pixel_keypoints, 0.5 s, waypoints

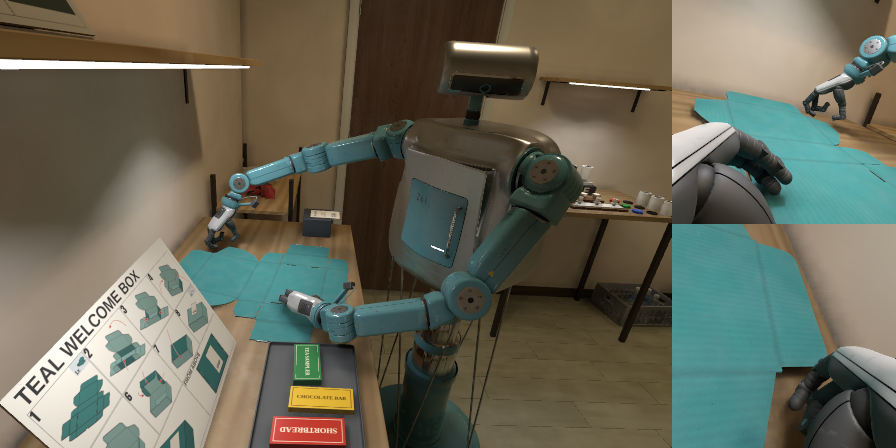R -382 75 1309, 6 88 47, -74 36 -57, 29, tips 16 16 107, 16 77 107, 6 44 74. L -88 207 1058, -2 11 99, 97 23 -1, 62, tips 19 -7 125, 21 -84 126, 6 -83 125. Base. Camera 611, 7 -92 -38

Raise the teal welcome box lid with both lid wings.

R385492509398534507387540512t500500500i500500500m500500500 L464620504481618504455609504t497497500i500501500m498501500 B500500500
